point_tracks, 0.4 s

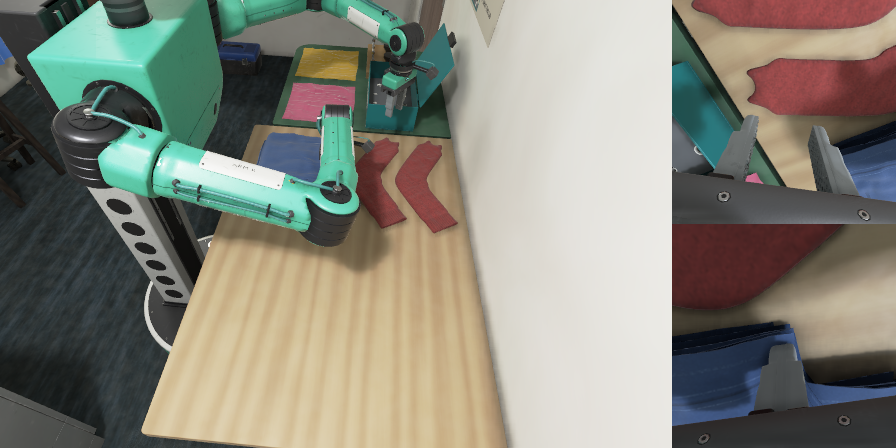R -5 -138 1109, -3 63 78, -9 77 -63, 0. L 178 -352 1130, -3 64 77, -65 57 -50, 44. Base. Camera 804, 3 -63 -77
0: (334.8, 145.3, 1.015)
1: (333.7, 174.5, 1.115)
2: (333.1, 179.2, 1.103)
10: (399.7, 70.4, 1.038)
11: (387.1, 112.3, 1.114)
12: (399.1, 103.6, 1.146)
base: (0.000, 0.000, 0.000)

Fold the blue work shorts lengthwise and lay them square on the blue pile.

0: (335.2, 144.0, 1.012)
1: (334.1, 173.6, 1.111)
2: (333.5, 178.2, 1.099)
10: (399.2, 71.6, 1.039)
11: (387.1, 113.3, 1.116)
12: (398.9, 104.4, 1.148)
